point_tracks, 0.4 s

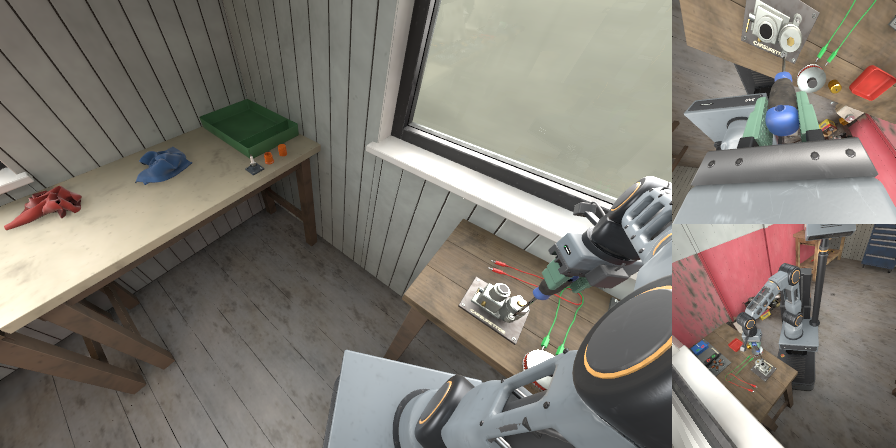R 433 106 478, 0 67 75, 99 11 -10, 31. Base. Head 12 49. Camera 1476, 0 -66 -75
0: (614.9, 239.8, 0.388)
1: (548.0, 276.7, 0.480)
2: (576.8, 280.4, 0.475)
base: (0.000, 0.000, 0.000)
head: (0.209, 0.855)

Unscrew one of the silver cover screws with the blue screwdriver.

0: (610.9, 241.8, 0.395)
1: (548.2, 278.2, 0.486)
2: (571.4, 281.1, 0.482)
